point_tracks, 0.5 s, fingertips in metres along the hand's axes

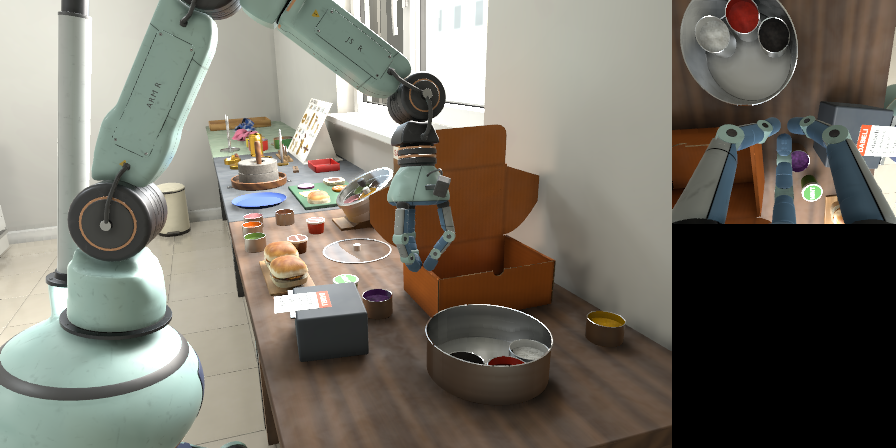R 132 59 803, 3 100 4, -95 2 30, 11, tips 0 -13 147, 11 7 146, -12 7 146. Base. Camera 444, -5 -95 -30
0: (416.9, 184.1, 0.798)
1: (428.9, 260.7, 0.798)
2: (409.2, 260.7, 0.807)
3 thumb: (0.000, -0.013, 0.147)
4 index: (0.011, 0.007, 0.146)
5 middle: (-0.012, 0.007, 0.146)
base: (0.000, 0.000, 0.000)

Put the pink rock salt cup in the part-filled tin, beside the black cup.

0: (355.1, 175.4, 0.873)
1: (366.3, 245.0, 0.882)
2: (348.5, 244.8, 0.892)
3 thumb: (0.000, -0.014, 0.147)
4 index: (0.012, 0.007, 0.146)
